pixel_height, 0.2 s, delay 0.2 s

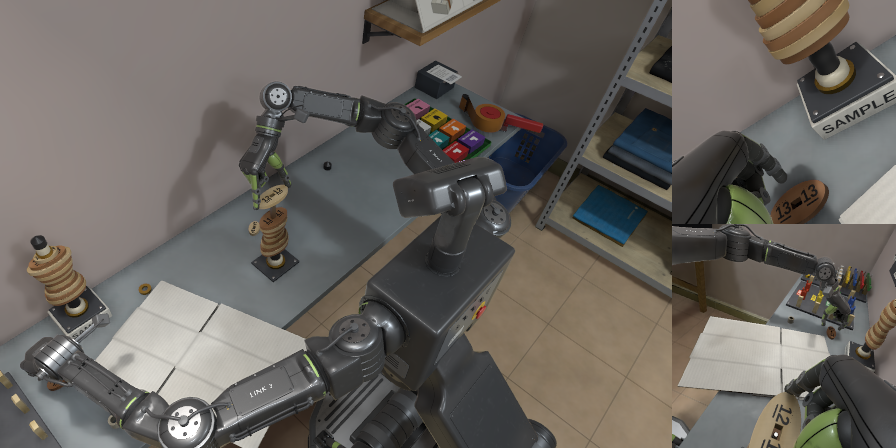R -102 856 855, 28 93 -25, -67 0 -74, 61, tips 15 -6 124, 15 96 127, 6 45 63, -10 42 56, -22 42 51. L -533 1078 511, -1 100 0, 84 1 -54, 33, tips 15 -14 124, 15 -80 125, 6 -44 74, -10 -40 66, -21 -39 60. Base. Camera 1123, 4 74 67, 100 -6 0

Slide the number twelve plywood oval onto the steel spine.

R270196257500500500485t501514502i500493501m500500500r499499501l501499501 L063368045t500500500i500500500m500500500r500500500l500500500 B500500500
